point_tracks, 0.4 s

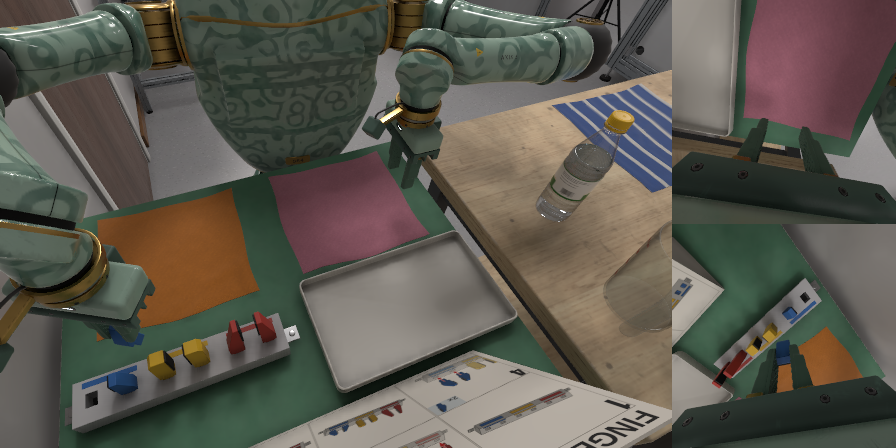R -255 123 444, -9 61 78, -99 -15 -1, 17. L 118 -95 691, -5 61 79, -36 -75 56, 44. Base. Camera 595, 4 -61 -80
0: (71.7, 276.6, 0.350)
1: (133.4, 330.0, 0.444)
2: (102.4, 325.5, 0.444)
10: (413.5, 116.0, 0.596)
11: (392.1, 159.5, 0.709)
12: (407.9, 183.0, 0.673)
base: (0.000, 0.000, 0.000)

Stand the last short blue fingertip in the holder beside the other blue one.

0: (29.3, 305.4, 0.338)
1: (72.5, 363.7, 0.423)
2: (65.8, 349.7, 0.430)
10: (413.1, 116.4, 0.596)
11: (391.9, 159.6, 0.709)
12: (407.5, 183.2, 0.673)
